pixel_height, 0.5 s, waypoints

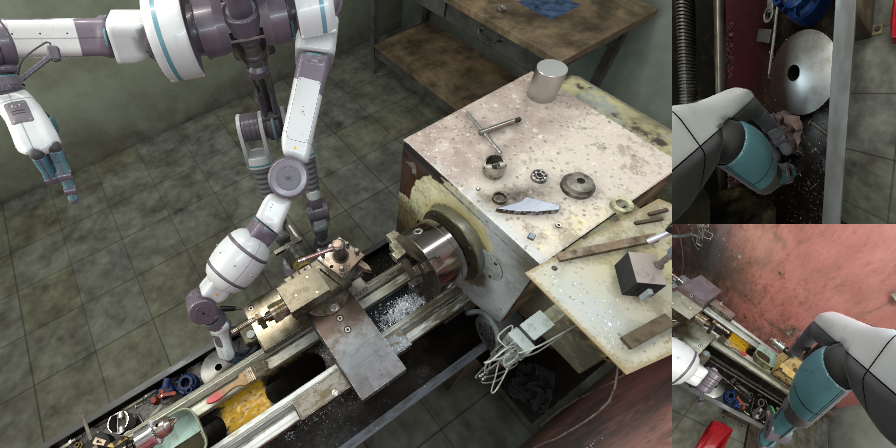R -588 574 541, -12 99 -9, 52 -1 -85, 76, tips 21 -8 154, 21 123 155, 9 54 93. L -379 1293 430, 53 80 29, 8 -39 92, 13, tips 22 -41 153, 29 -75 155, 6 -75 155. Camera 1342, -6 82 57, 100 8 0

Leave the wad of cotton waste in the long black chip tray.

R065175767500499500501t500500500i500500500m500500500 L249348047490508496501t500500500i500499500m500501500
